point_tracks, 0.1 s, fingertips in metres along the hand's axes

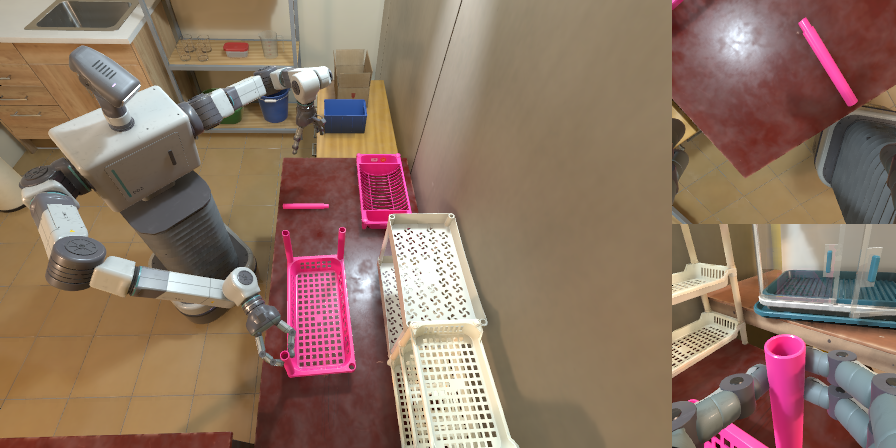R -134 351 867, 58 78 -22, -79 48 -38, 16, tips 0 -16 144, 12 17 146, -12 18 146. L -111 -325 1271, -3 58 81, -60 64 -48, 126, tips 0 75 145, 12 -74 147, -12 -74 147. Camera 1138, 3 -58 -81
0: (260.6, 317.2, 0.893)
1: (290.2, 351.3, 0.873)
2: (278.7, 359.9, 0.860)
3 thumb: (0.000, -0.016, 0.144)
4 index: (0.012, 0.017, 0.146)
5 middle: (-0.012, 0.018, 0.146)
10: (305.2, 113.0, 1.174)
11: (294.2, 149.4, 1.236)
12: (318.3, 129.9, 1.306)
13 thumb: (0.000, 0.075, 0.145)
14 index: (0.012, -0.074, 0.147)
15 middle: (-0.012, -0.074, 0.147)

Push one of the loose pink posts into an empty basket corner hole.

0: (260.6, 318.0, 0.898)
1: (287.8, 353.7, 0.875)
2: (281.1, 358.7, 0.867)
3 thumb: (0.000, 0.022, 0.120)
4 index: (0.012, -0.017, 0.127)
5 middle: (-0.012, -0.017, 0.126)
